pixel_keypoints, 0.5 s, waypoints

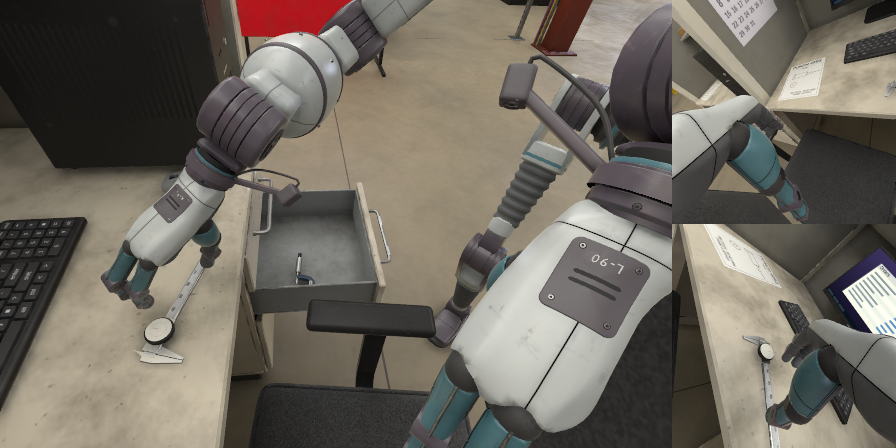R -237 77 508, -28 61 74, -66 43 -61, 80, tips 21 7 153, 30 107 154, 6 109 155. L 102 132 268, -4 70 71, 63 -53 56, 119, tips 21 13 152, 30 -130 154, 6 -130 154. Camera 782, 4 -70 -71

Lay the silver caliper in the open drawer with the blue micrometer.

R291552412353626384288630478t500509500i500492500m500490500 L700635500
